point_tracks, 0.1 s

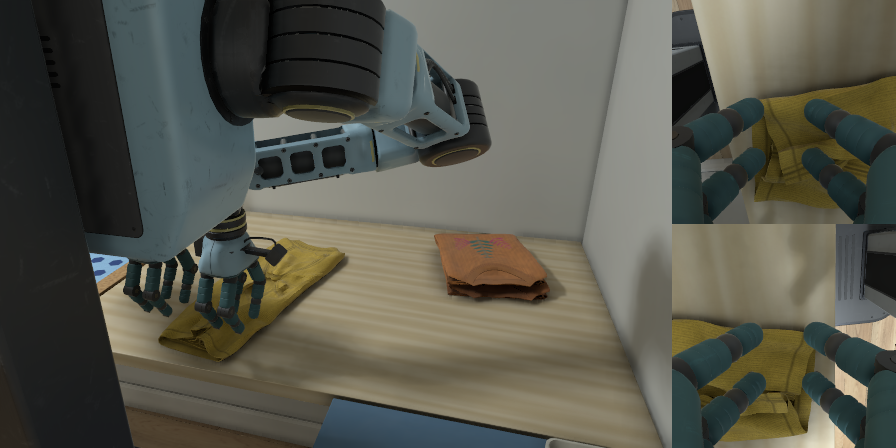R -149 135 725, 2 93 38, -38 36 -85, 24, tips 18 -20 131, 19 20 131, -19 20 131, -19 -20 131. L -270 119 773, 2 93 38, 38 -36 85, 24, tips 18 20 131, 19 -20 131, -19 -20 131, -19 20 131. Base. Camera 465, -2 -93 -38
0: (225.8, 240.4, 0.679)
1: (242.5, 306.6, 0.744)
2: (226.1, 321.9, 0.706)
3: (0.018, -0.020, 0.131)
4: (0.019, 0.020, 0.131)
5: (-0.019, 0.020, 0.131)
6: (-0.019, -0.020, 0.131)
10: (152.9, 228.6, 0.728)
11: (174.0, 291.8, 0.792)
12: (155.3, 305.3, 0.755)
13: (0.018, 0.020, 0.131)
14: (0.019, -0.020, 0.131)
15: (-0.019, -0.020, 0.131)
16: (-0.019, 0.020, 0.131)
base: (0.000, 0.000, 0.000)

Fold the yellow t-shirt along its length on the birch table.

0: (219.0, 245.2, 0.683)
1: (236.1, 310.7, 0.747)
2: (219.4, 326.1, 0.709)
10: (157.0, 234.2, 0.724)
11: (178.1, 297.3, 0.788)
12: (159.4, 311.2, 0.750)
14: (0.019, -0.021, 0.131)
15: (-0.019, -0.020, 0.132)
